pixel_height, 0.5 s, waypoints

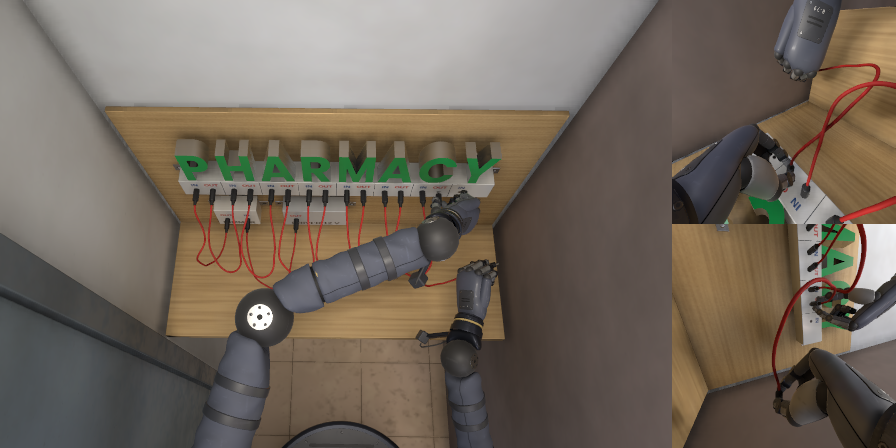R 332 1119 363, 65 45 62, -30 -60 75, 2, tips 13 33 124, 16 56 126, 6 45 63, -10 43 56, -22 41 51. L 217 983 457, -22 58 79, -92 -38 2, 0, tips 15 -36 124, 19 -56 125, 7 -45 63, -10 -44 56, -22 -42 51. Base. Camera 1287, 0 92 39, 100 0 0

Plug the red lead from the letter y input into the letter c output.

R485266168500500500498t502511497i502490497m500500500r500500500l501500501 L439199302500500500501t505479492i501522490r500501500l500500500 B500500500
